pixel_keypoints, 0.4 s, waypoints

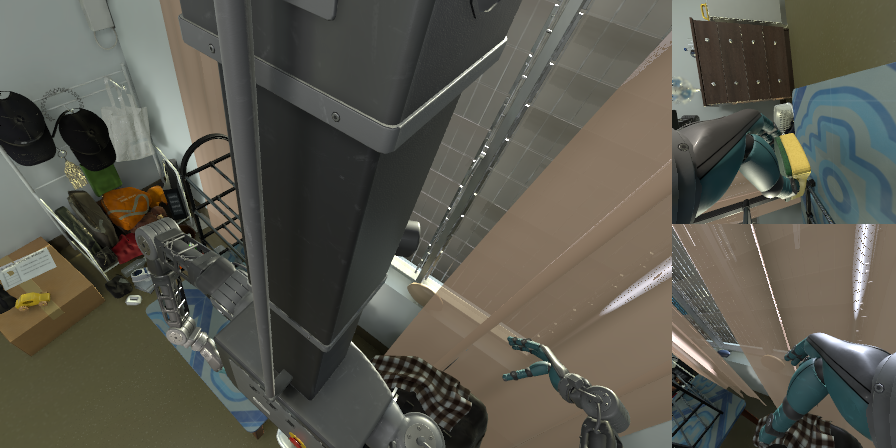R 458 353 952, -76 17 63, 45 -56 70, 96, tips 15 -12 123, 21 106 124, 4 106 125, -13 107 122. L -349 474 1279, 69 19 70, -35 -75 55, 48, tips 15 -15 124, 21 -78 125, 4 -78 125, -12 -70 122. Base. Camera 1794, 11 -63 -77

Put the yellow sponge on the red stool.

R723702501668725501673671501t500500500i500500500m500500500r500500500 L368701500399687497402708504t500495500i500503500m500502500r500499500 B500550500
